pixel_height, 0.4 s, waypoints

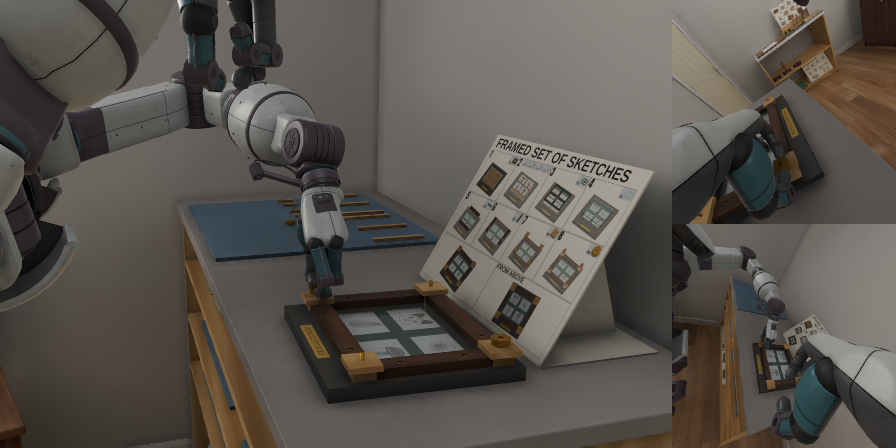R -96 44 682, 0 100 0, 38 0 93, 16, tips 24 32 133, 26 84 135, 8 55 93. L -23 385 1091, 1 100 -1, -28 2 96, 8, tips 25 -38 133, 27 -77 135, 9 -55 79. Base. Camera 427, 0 24 97, 100 0 0

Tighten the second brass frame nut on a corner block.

R232091384500500500499t500500500i500500500m500500500 L319296040500578501492t500495497i500508497m500500500 B500500500
